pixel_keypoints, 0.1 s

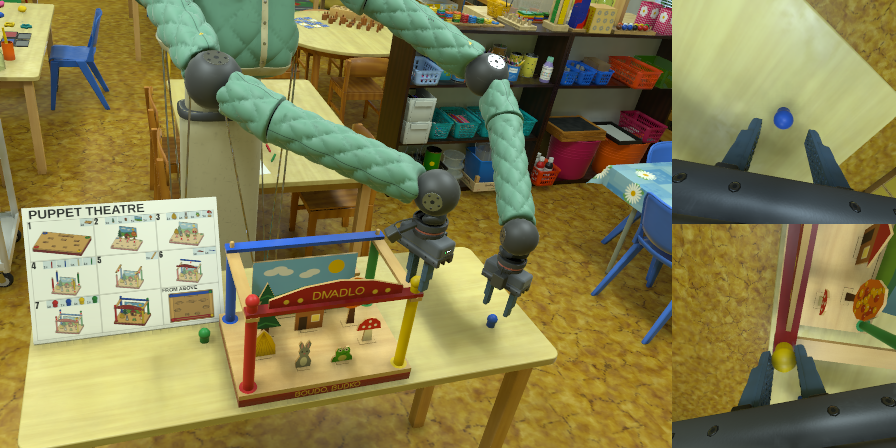R 168 117 1249, -10 85 52, -63 -46 62, 26. L 409 206 1537, -11 84 53, 68 45 -58, 50. Camera 1006, 11 -84 -53

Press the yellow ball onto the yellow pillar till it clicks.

R589517505582592511575585499 L671563500671631500648609500
